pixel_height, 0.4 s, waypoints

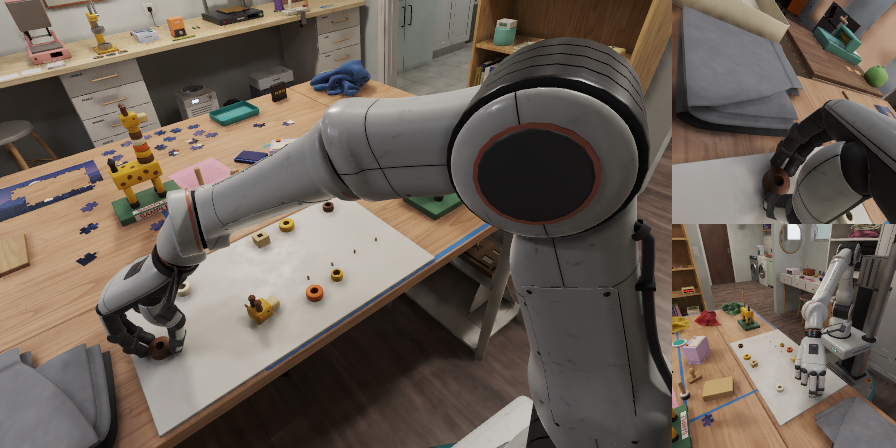R -346 555 393, -4 100 0, -100 -4 8, 33, tips 21 37 177, 34 91 178, 9 91 178, -14 57 90, -30 56 81. Base. Camera 586, -4 63 78, 100 7 0

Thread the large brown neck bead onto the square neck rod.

R162319075500503500485t501512497i499494498m500494498r500501493l500502495 B500500500
